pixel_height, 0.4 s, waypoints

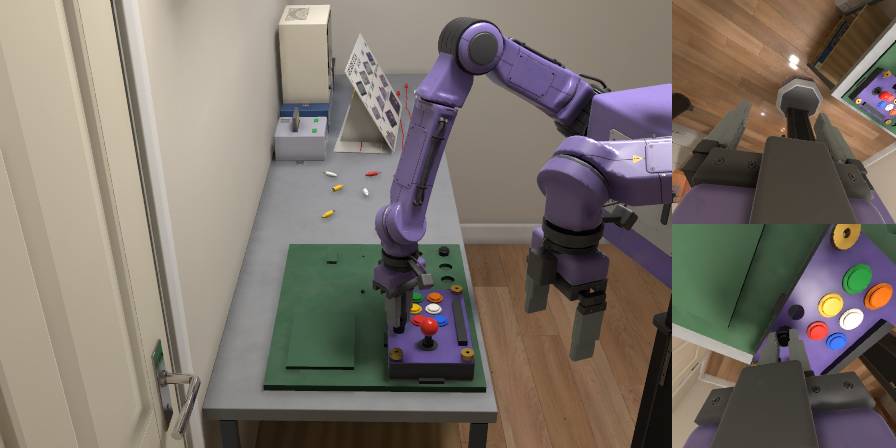R 101 890 1211, 0 100 0, 78 0 62, 17. L 267 591 780, 0 100 0, -32 0 95, 94. Base. Camera 982, -1 49 87, 100 2 0

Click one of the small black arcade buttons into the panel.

R398322076500500500483 L556324390 B500500500
